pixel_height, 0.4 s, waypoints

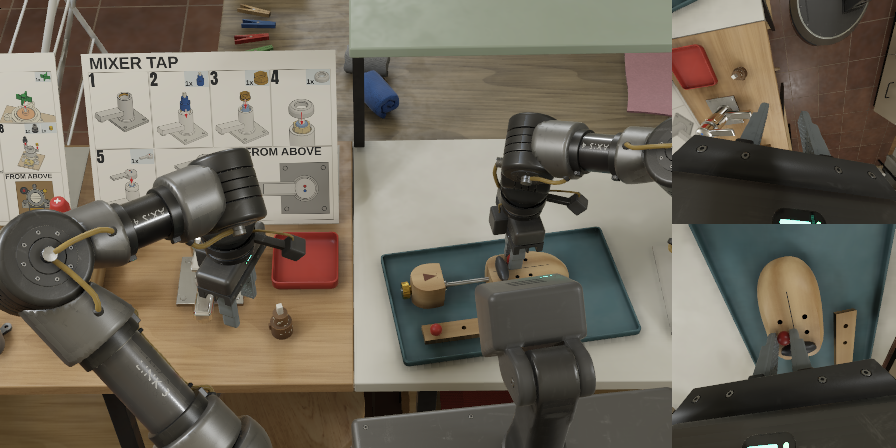R 250 1353 1093, -1 100 0, 15 0 -99, 17. L -162 1167 868, 1 100 -1, -38 0 -92, 42. Base. Camera 1409, -2 76 65, 100 3 0

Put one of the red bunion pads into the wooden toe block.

R512256055500500500515 L239303242 B500500500
